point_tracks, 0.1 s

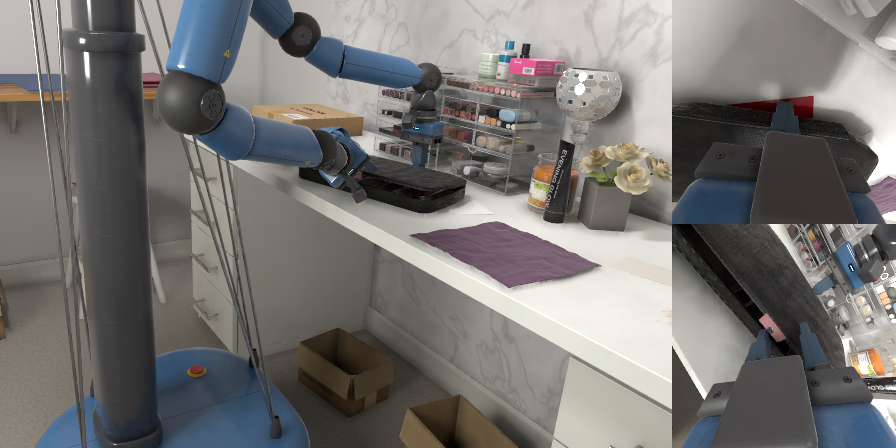R 58 -111 1329, 41 13 90, 68 -71 -21, 43. L 208 -136 1505, -3 94 33, 74 25 -62, 0. Base. Camera 1126, 6 -94 -32
0: (339.4, 160.9, 1.221)
1: (351.5, 183.2, 1.336)
2: (371.0, 162.6, 1.323)
10: (421.6, 121.0, 1.465)
11: (421.0, 169.5, 1.498)
12: (414.4, 168.0, 1.511)
base: (0.000, 0.000, 0.000)

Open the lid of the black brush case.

0: (340.9, 159.9, 1.228)
1: (355.1, 179.5, 1.343)
2: (373.0, 159.7, 1.328)
10: (420.3, 122.8, 1.461)
11: (419.4, 171.7, 1.492)
12: (411.5, 169.8, 1.507)
